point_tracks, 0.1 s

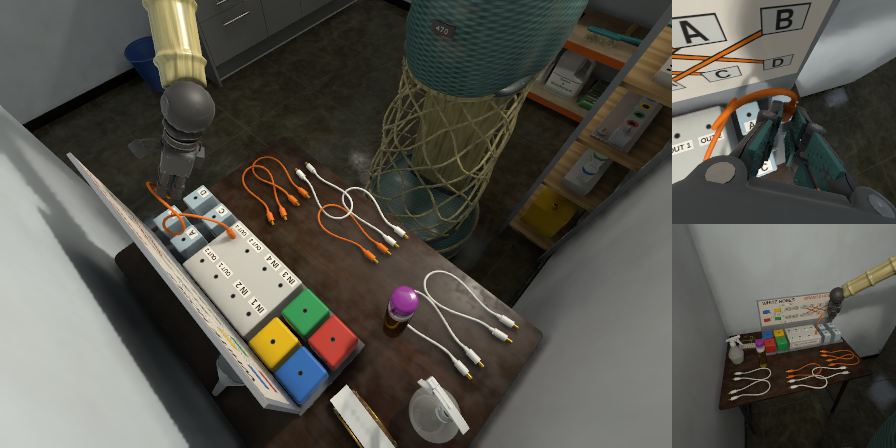R -373 -82 758, -49 54 69, -21 -84 51, 15. Base. Camera 801, -4 -51 -86
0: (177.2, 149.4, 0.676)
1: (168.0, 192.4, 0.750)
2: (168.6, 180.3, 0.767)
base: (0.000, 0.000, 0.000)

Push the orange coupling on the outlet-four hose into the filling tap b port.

0: (182.1, 163.6, 0.725)
1: (162.5, 199.3, 0.787)
2: (162.5, 192.5, 0.797)
